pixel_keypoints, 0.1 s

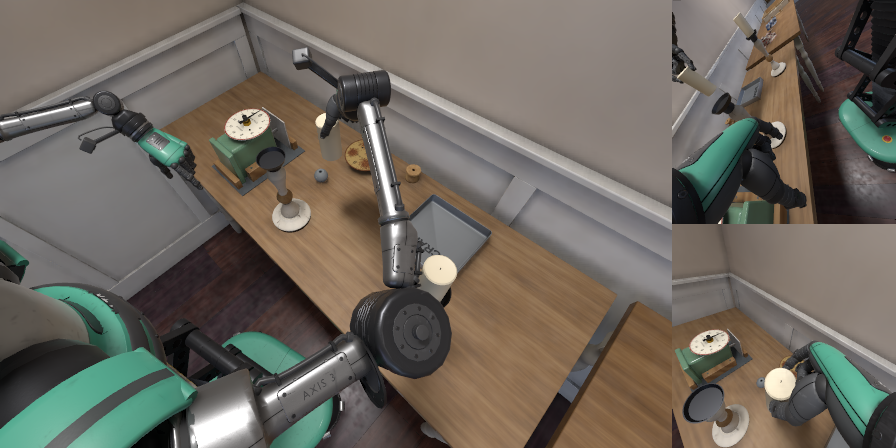R -16 -216 658, -40 35 85, 33 -81 49, 28, tips 13 17 124, 16 75 125, 6 45 62, -10 43 56, -22 42 51. L -401 -116 809, 7 53 84, -91 -32 28, 60, tips 15 5 124, 15 -98 125, 7 -43 74, -10 -40 66, -21 -39 59. Base. Camera 794, -8 -53 -84

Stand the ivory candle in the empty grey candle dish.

R489274517466346515470331505t502521495i502479495m500499501r500500500l501499501 L323383500335427501361441499t500500500i500501500m500500500r500500500l500500500 B500500500
